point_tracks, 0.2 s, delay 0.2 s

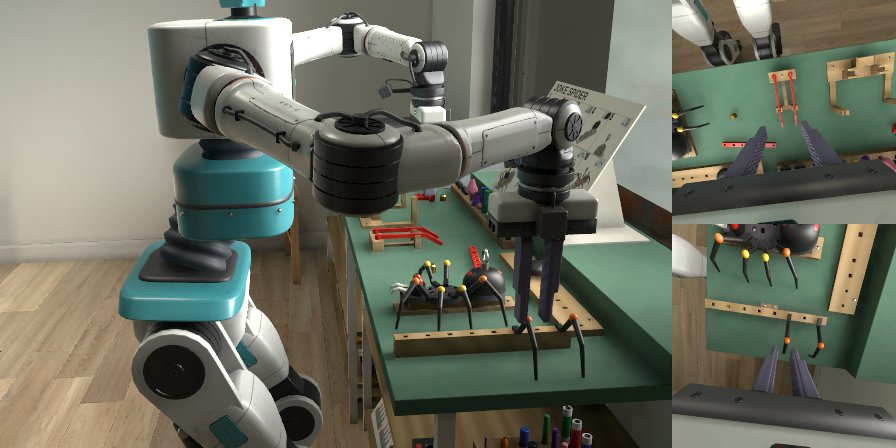R 268 119 910, 2 94 33, 100 -4 6, 22. L 187 -82 1393, 2 95 31, -7 -31 95, 64. Base. Camera 497, -2 -95 -31
0: (539.3, 227.6, 0.871)
1: (517.0, 311.3, 0.909)
2: (547.2, 309.8, 0.912)
10: (426.0, 126.4, 1.355)
11: (421.0, 178.6, 1.433)
12: (429.0, 188.9, 1.353)
base: (0.000, 0.000, 0.000)

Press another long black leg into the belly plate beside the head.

0: (538.8, 238.4, 0.876)
1: (516.8, 321.4, 0.914)
2: (546.9, 319.8, 0.916)
10: (426.1, 126.4, 1.355)
11: (421.1, 178.7, 1.433)
12: (429.1, 189.0, 1.353)
